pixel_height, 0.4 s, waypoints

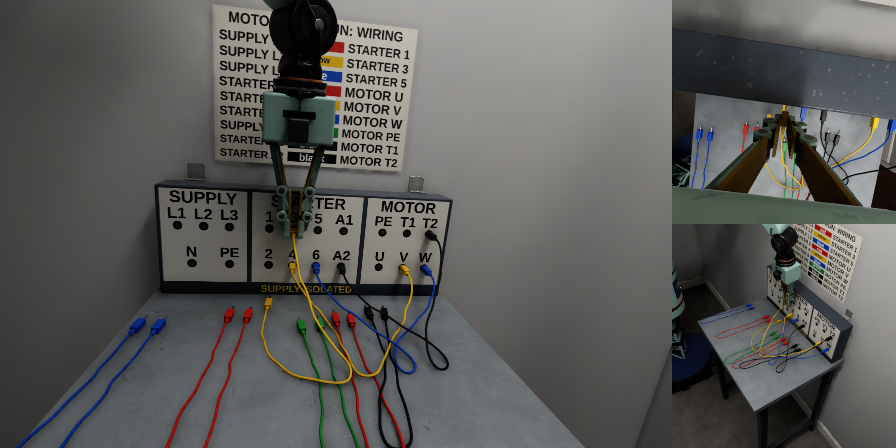R -70 168 636, -2 99 14, 99 0 12, 12. Base. Camera 337, 2 24 97, 100 -7 0

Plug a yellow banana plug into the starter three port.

R293222169500500500488
